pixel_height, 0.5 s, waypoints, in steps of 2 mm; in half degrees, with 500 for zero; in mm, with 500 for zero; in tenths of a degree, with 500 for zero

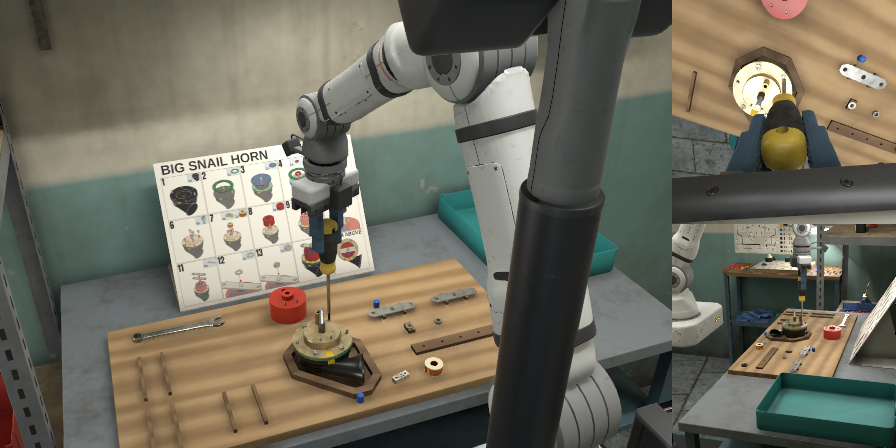R -23 604 1004, 0 100 -1, 69 0 72, 31. Base. Camera 1704, -1 50 87, 100 1 0

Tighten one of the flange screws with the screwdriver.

R325237552500377500490
